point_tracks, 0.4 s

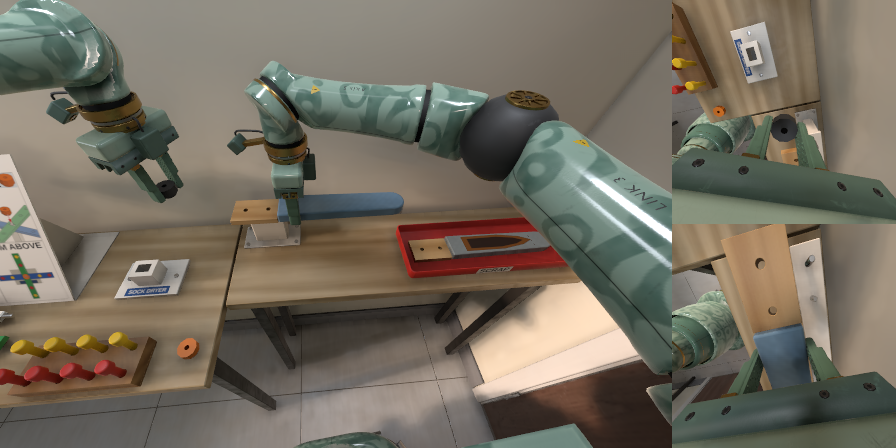R -81 -34 506, -1 67 74, -8 -74 67, 56. L -302 -64 445, 1 66 75, 36 -70 61, 32. Base. Camera 1292, 0 -66 -75
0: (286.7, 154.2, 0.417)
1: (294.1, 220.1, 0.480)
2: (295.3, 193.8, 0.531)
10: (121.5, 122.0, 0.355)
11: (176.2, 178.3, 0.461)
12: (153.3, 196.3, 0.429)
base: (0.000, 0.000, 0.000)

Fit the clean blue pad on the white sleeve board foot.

0: (288.6, 139.1, 0.457)
1: (295.9, 199.7, 0.525)
2: (296.7, 180.0, 0.568)
10: (121.2, 121.9, 0.355)
11: (173.9, 179.9, 0.458)
12: (155.6, 194.3, 0.432)
